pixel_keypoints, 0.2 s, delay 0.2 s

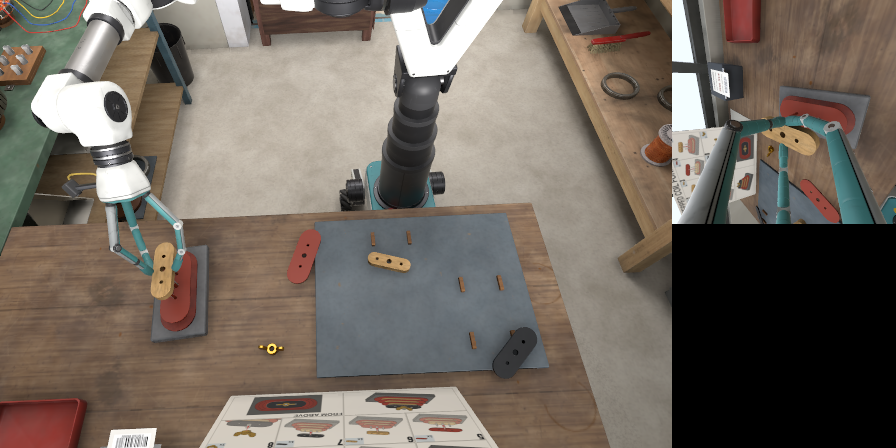R -343 83 756, 11 91 40, 39 -41 82, 21, tips 0 -2 199, 4 4 200, -38 21 199. Base. Camera 822, -3 -49 -87

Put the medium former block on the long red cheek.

R294482512305579510324560515t500514494i481487490m517490496 B500500500
